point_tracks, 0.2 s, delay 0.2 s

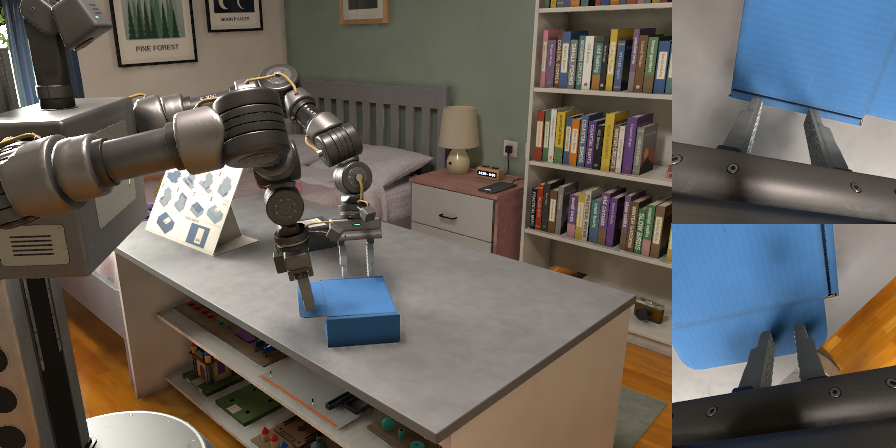R -54 153 1214, 21 92 32, 11 30 -95, 22. L 48 106 1358, 6 100 8, -99 6 -9, 45. Base. Camera 1209, -3 -95 -31
0: (293.7, 244.9, 1.175)
1: (307.1, 295.4, 1.234)
2: (308.5, 304.4, 1.194)
10: (353.5, 216.8, 1.349)
11: (341.9, 271.6, 1.355)
12: (371.0, 269.5, 1.361)
base: (0.000, 0.000, 0.000)

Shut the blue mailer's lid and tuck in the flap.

0: (292.1, 267.5, 1.189)
1: (305.1, 316.4, 1.248)
2: (306.5, 326.0, 1.208)
10: (353.8, 221.5, 1.351)
11: (342.1, 276.1, 1.359)
12: (371.1, 274.0, 1.365)
